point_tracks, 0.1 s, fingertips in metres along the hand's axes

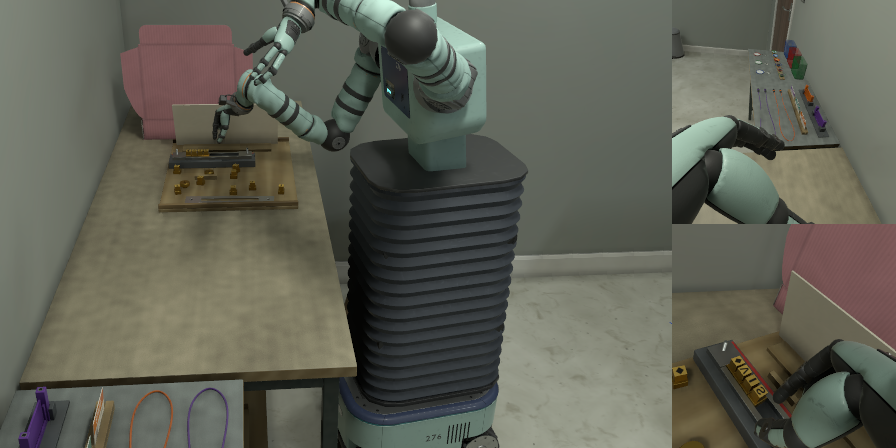R -325 -238 2092, -32 90 28, -49 -41 77, 9, tips 13 24 104, 13 55 106, 6 36 58. L -162 -307 1461, -79 56 25, -23 -65 72, 81, tips 13 10 103, 18 -89 104, 3 -89 105. Base. Camera 860, 2 -89 -46
0: (228.8, 94.8, 2.058)
1: (218.6, 138.1, 2.080)
2: (214.6, 134.7, 2.103)
3 thumb: (0.013, 0.024, 0.104)
4 index: (0.013, 0.055, 0.106)
5 middle: (0.006, 0.036, 0.058)
10: (299.7, 24.3, 1.432)
11: (247.0, 50.3, 1.498)
12: (254.9, 76.5, 1.425)
13 thumb: (0.013, 0.010, 0.103)
14 index: (0.018, -0.089, 0.104)
15 middle: (0.003, -0.089, 0.105)
base: (0.000, 0.000, 0.000)

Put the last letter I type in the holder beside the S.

0: (228.9, 93.0, 2.033)
1: (227.8, 138.1, 2.063)
2: (220.6, 135.3, 2.080)
3 thumb: (0.014, 0.023, 0.105)
5 middle: (0.005, 0.036, 0.060)
10: (300.0, 24.2, 1.432)
11: (247.2, 50.2, 1.498)
12: (255.2, 76.4, 1.425)
